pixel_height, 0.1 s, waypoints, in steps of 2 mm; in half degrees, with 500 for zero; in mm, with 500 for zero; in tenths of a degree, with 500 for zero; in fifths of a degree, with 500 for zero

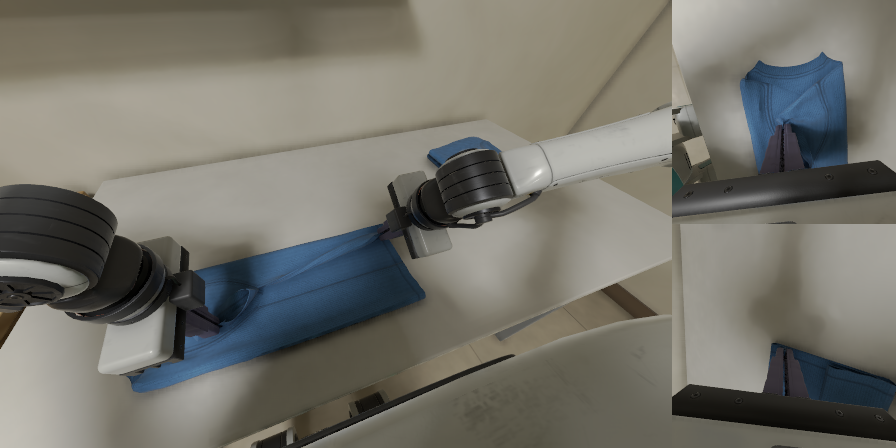R 108 376 324, -16 87 48, 27 50 -82, 4. L -201 373 126, -4 99 13, -31 -14 94, 3. Base. Head -18 47. Camera 1181, 0 73 68, 100 0 0

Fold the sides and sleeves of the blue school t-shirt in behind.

R385233403489500496518 L208328405496500499519 B499500500 E502499
